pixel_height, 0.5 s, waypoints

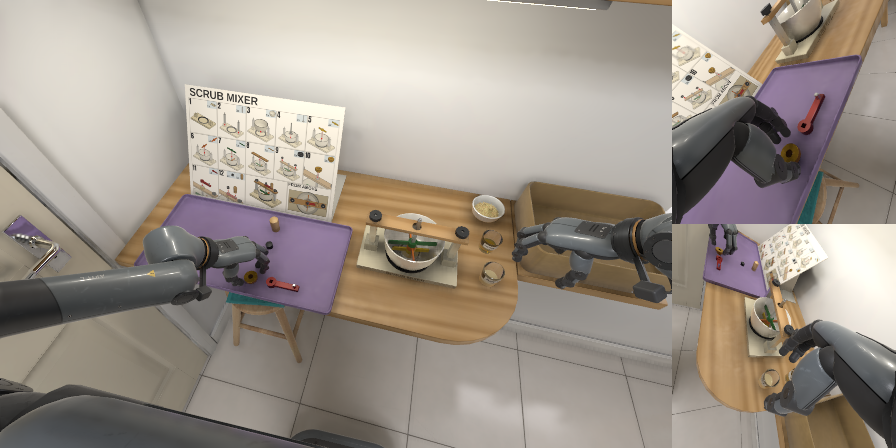R 373 522 300, 0 100 0, -65 0 76, 62, tips 16 7 124, 27 86 125, 6 86 124, -13 40 67. L -200 679 371, 2 100 1, -76 2 -65, 39, tips 17 -19 123, 26 -75 124, 6 -75 125, -13 -40 67. Base. Head 11 53. Camera 715, 0 80 61, 100 0 0

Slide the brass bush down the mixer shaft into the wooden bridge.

R540266193500500500499t500501500i500500500m500500500r500500500 L250275026501500500498t500498500i500502500m500502500r500500500 B500500500 E499500
